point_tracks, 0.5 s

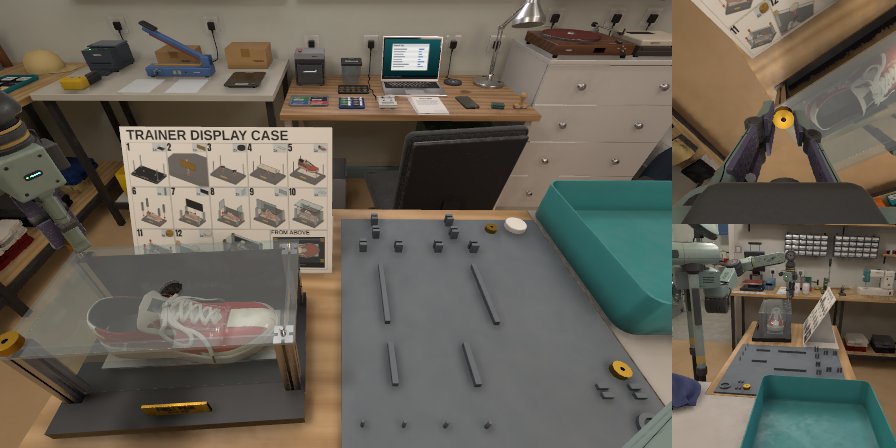R -396 18 474, 1 75 66, 86 33 -38, 24. Base. Head -29 41. Camera 534, 0 -75 -66
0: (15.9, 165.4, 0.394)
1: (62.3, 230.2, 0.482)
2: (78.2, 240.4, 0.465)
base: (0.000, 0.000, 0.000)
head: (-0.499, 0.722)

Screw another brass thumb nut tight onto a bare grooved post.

0: (12.8, 172.2, 0.394)
1: (61.7, 236.9, 0.480)
2: (73.9, 245.0, 0.467)
